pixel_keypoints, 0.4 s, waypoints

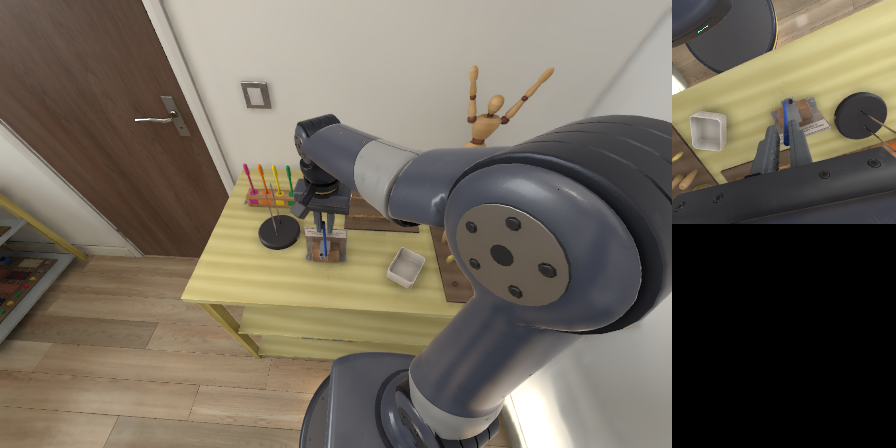R -26 7 583, 0 64 76, -99 -11 10, 14. Base. Head 4 50. Camera 662, 0 -64 -76

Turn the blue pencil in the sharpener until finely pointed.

R486445501492501506484503494 B500500500 E500499
